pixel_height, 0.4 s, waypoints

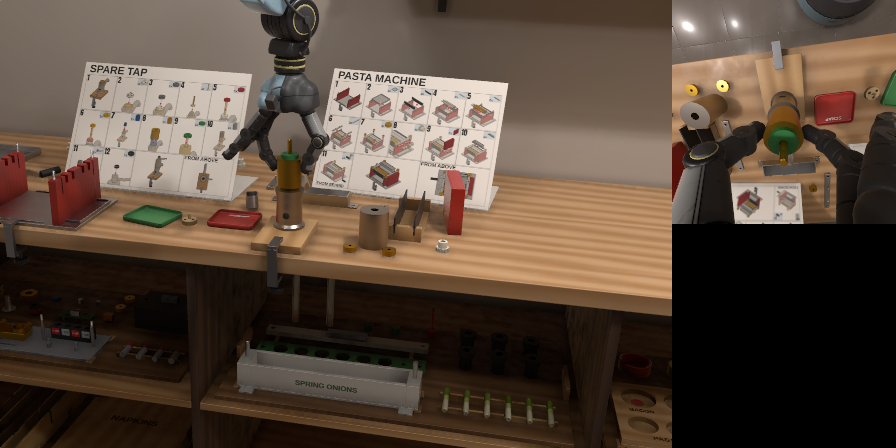R -79 445 1520, 1 100 0, -93 0 36, 47, tips 0 -37 176, 30 120 161, 0 33 178, -30 122 159. Camera 600, 1 35 94, 100 -3 0

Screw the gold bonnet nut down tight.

R288160154500541500480t500535486i500495504m500449474r500492506
